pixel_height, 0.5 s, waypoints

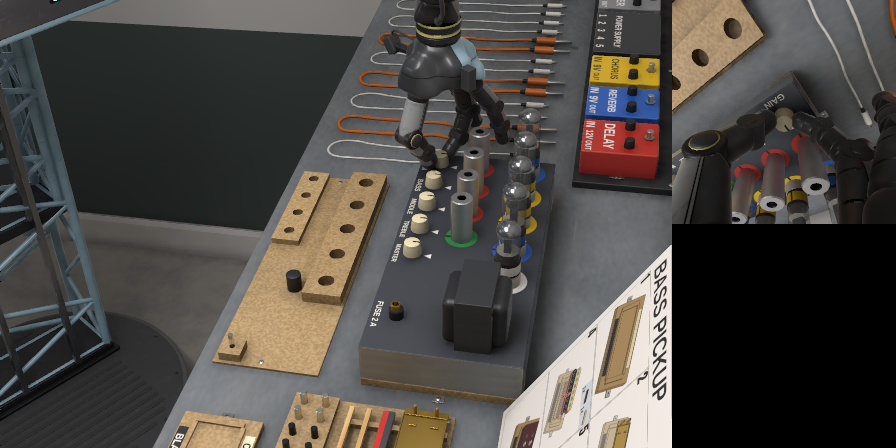R 96 789 1237, 0 100 0, 79 0 62, 15, tips 0 -20 175, 30 100 174, 0 18 177, -30 97 175. Camera 867, -4 59 80, 100 7 0

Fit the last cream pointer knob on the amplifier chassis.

R439159060500500500485t500526487i500496502m500461478r500498501
